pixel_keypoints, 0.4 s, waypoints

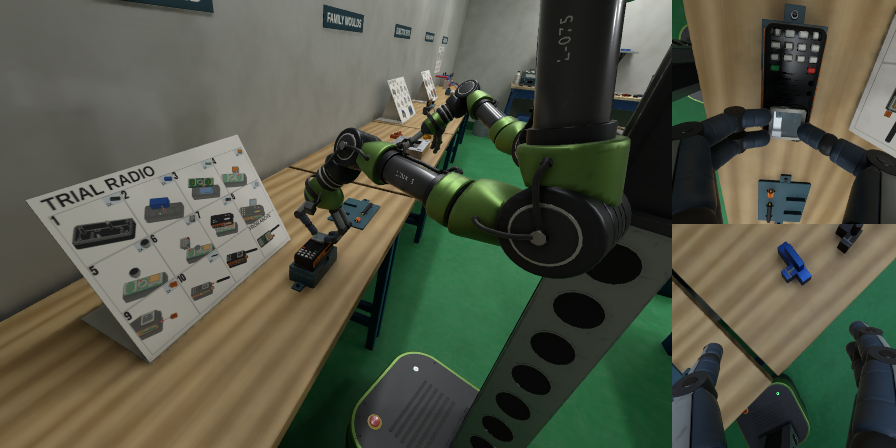R 304 -274 1101, -24 52 82, 91 -16 37, 126, tips 0 -75 146, 12 74 147, -12 74 147. L -34 32 713, -6 85 52, -90 -27 34, 24, tips 0 21 129, 12 -20 131, -12 -20 131. Base. Camera 478, 6 -85 -52

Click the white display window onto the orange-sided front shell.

R598349499i500500500m500500500 L487459510480523506490528513t500495497i500505498m500504498 B500500500
